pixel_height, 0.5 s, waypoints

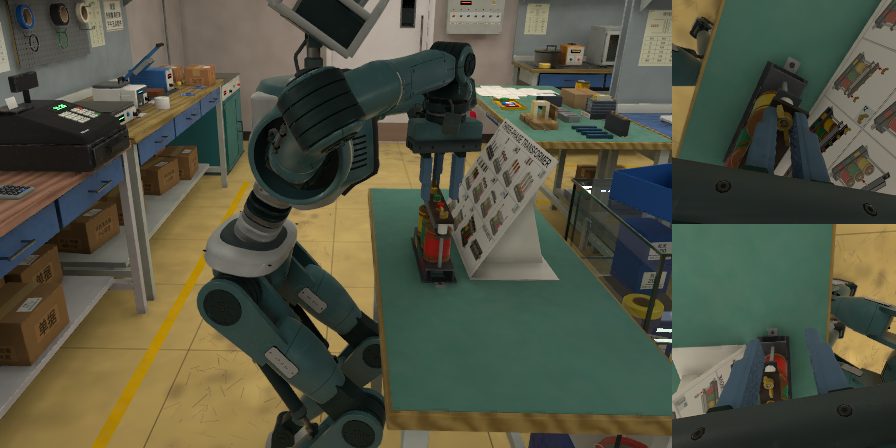R 175 303 897, 0 100 0, -99 0 -15, 38. L 212 378 1200, -1 100 0, 98 1 21, 13. Base. Camera 525, 0 37 93, 100 0 0

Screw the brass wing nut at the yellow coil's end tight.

R439191222 L429178149499515501495
